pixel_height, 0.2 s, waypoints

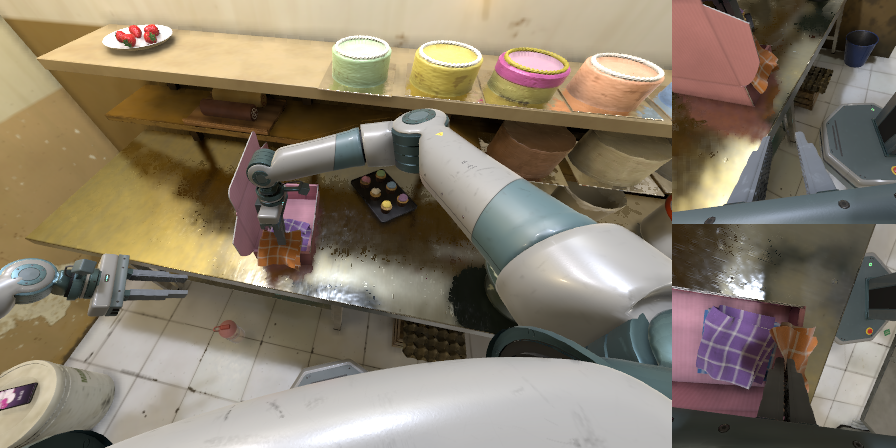R -163 645 400, 0 99 -13, -5 -13 -99, 3. L -404 623 243, 67 70 24, 33 0 -94, 33. Base. Head -12 54. Camera 761, 0 81 58, 100 0 0

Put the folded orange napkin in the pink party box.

R284232095492500501499 L181285138500500501500 B500500500
